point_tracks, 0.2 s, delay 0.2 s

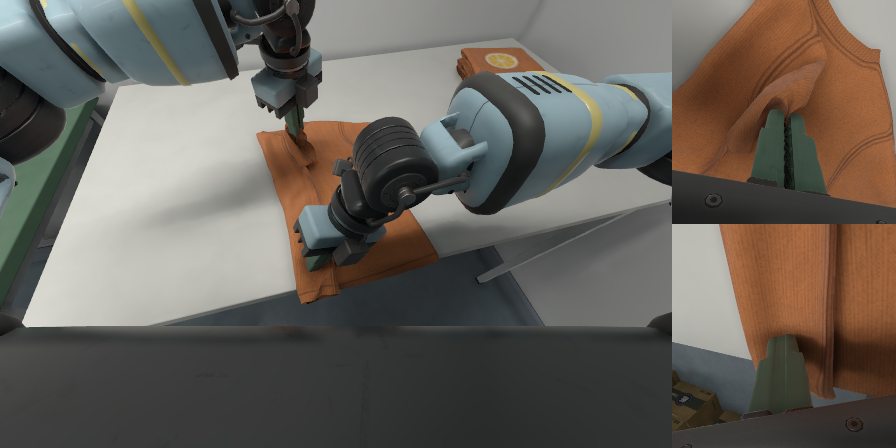R -35 63 367, -44 58 69, 83 -4 56, 0. L -79 -192 445, -6 35 93, 58 -75 32, 3. Base. Head 0 60. Camera 1169, 0 -50 -87
0: (348.7, 217.9, 0.285)
1: (307.9, 262.6, 0.362)
2: (318.7, 260.9, 0.373)
10: (286.5, 64.2, 0.333)
11: (298.8, 122.1, 0.449)
12: (291.3, 129.3, 0.441)
base: (0.000, 0.000, 0.000)
head: (0.000, 1.052)

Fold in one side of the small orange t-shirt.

0: (348.8, 218.3, 0.286)
1: (308.2, 262.9, 0.363)
2: (319.1, 261.2, 0.374)
10: (250.1, 61.9, 0.315)
11: (274.7, 124.0, 0.430)
12: (263.4, 130.6, 0.423)
